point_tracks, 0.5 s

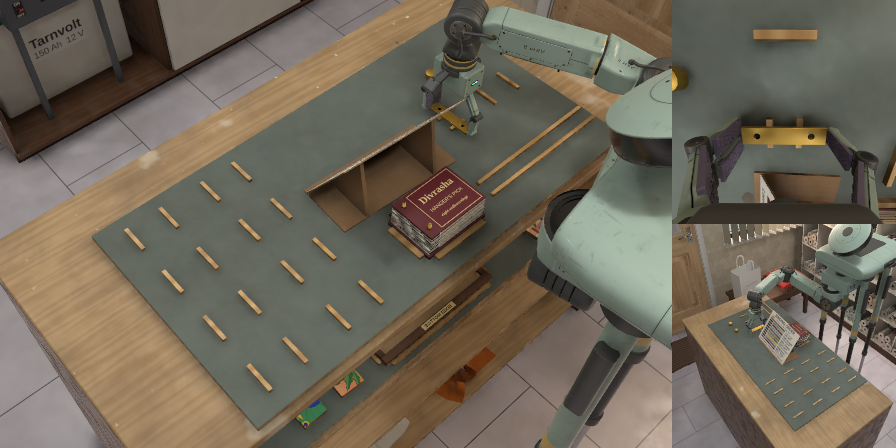R 235 -220 1628, 1 60 80, 66 60 -45, 100. Base. Camera 1198, -1 -60 -80
0: (457.2, 70.8, 1.532)
1: (429.4, 99.6, 1.655)
2: (472.0, 131.1, 1.600)
base: (0.000, 0.000, 0.000)

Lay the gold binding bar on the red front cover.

0: (464.2, 62.8, 1.511)
1: (437.1, 93.9, 1.632)
2: (477.1, 123.0, 1.581)
